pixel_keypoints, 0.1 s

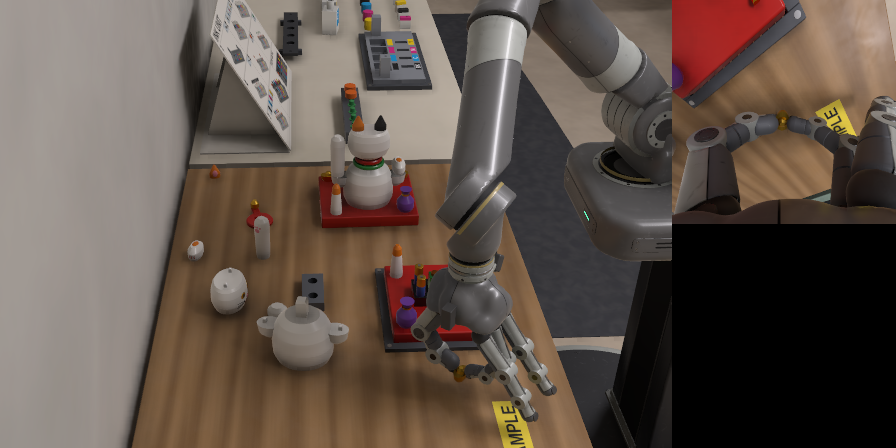R 182 211 1279, 2 84 54, 82 29 -49, 10, tips 0 -19 158, 30 116 165, 0 14 160, -30 115 165. Base. Camera 904, 0 -84 -54

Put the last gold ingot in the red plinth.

R636577510625675507638679513t500504498i500499500m500492497r500494504
